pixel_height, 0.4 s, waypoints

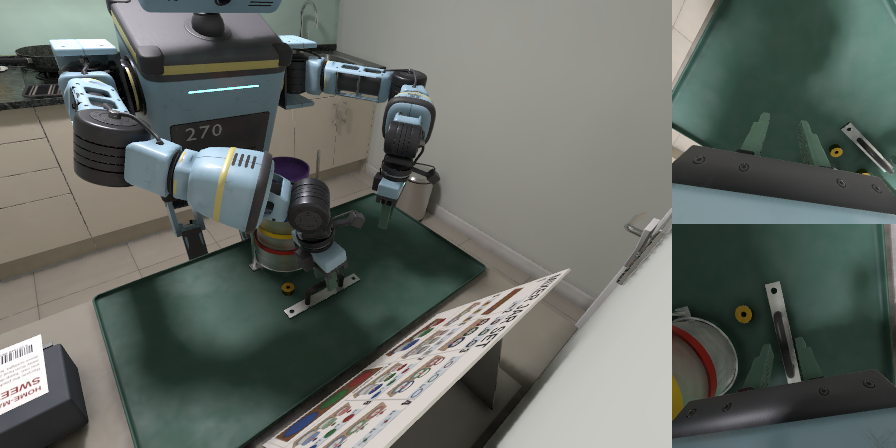R 22 513 497, 19 97 15, 63 0 -78, 32. L 166 476 680, 0 100 0, -37 0 -93, 40. Base. Camera 572, 5 59 80, 100 -9 0

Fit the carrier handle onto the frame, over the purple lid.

R324281048 L385217095 B500500500
